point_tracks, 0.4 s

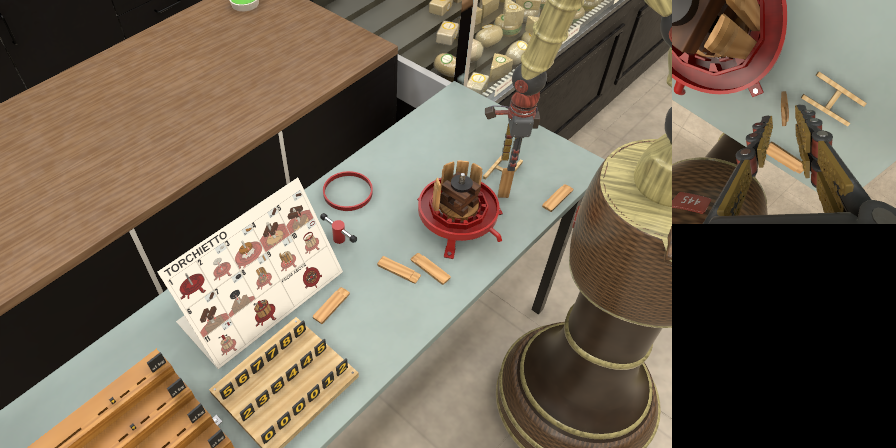R 488 -180 1770, 5 64 77, 8 -77 63, 30. Base. Camera 1415, -5 -65 -76
0: (517.5, 125.9, 1.678)
1: (511.1, 164.9, 1.754)
2: (509.5, 152.2, 1.786)
base: (0.000, 0.000, 0.000)

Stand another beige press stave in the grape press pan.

0: (515.7, 132.9, 1.700)
1: (508.9, 167.6, 1.785)
2: (508.3, 162.6, 1.798)
